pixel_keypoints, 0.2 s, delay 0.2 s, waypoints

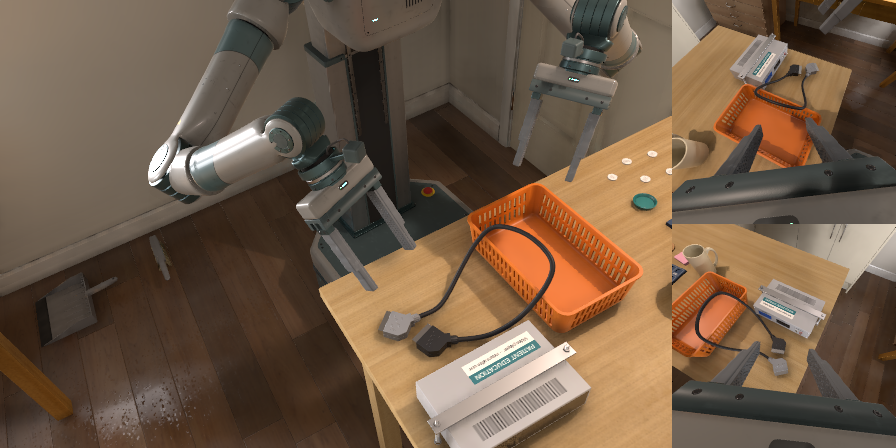R 83 61 914, 55 78 30, -66 63 -40, 87. L 366 -101 1011, -23 93 30, -86 -34 38, 80. Camera 914, -14 -68 -72

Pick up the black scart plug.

R555524531604580538563642539 L720348476665432485720460498
